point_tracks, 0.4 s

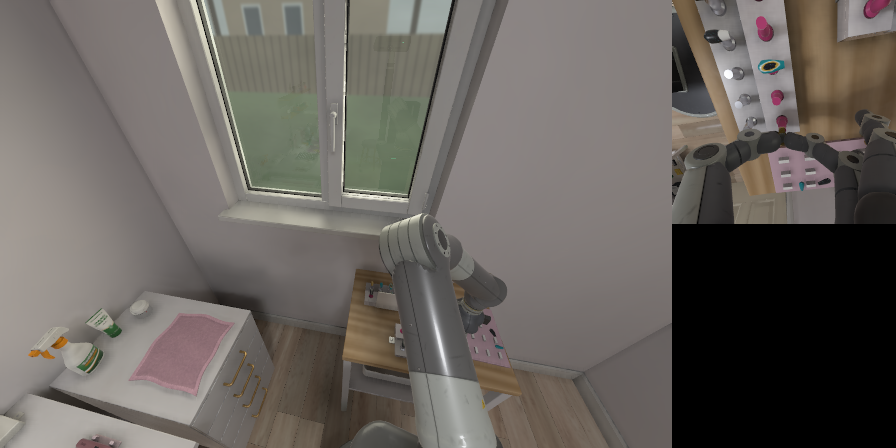R 425 396 814, 1 77 63, 39 -59 71, 3, tips 0 -16 157, 30 100 173, 0 10 161, -30 106 171. Base. Camera 891, 0 -79 -62
0: (463.7, 315.0, 0.738)
1: (452.0, 335.0, 0.806)
2: (452.1, 329.2, 0.822)
3: (0.000, -0.016, 0.157)
4: (0.030, 0.100, 0.173)
5: (0.000, 0.010, 0.161)
6: (-0.030, 0.106, 0.171)
base: (0.000, 0.000, 0.000)

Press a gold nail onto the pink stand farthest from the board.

0: (462.4, 316.6, 0.746)
1: (450.9, 335.9, 0.814)
2: (451.0, 330.8, 0.829)
3: (0.000, -0.014, 0.156)
4: (0.030, 0.100, 0.174)
5: (0.000, 0.004, 0.157)
6: (-0.030, 0.110, 0.168)
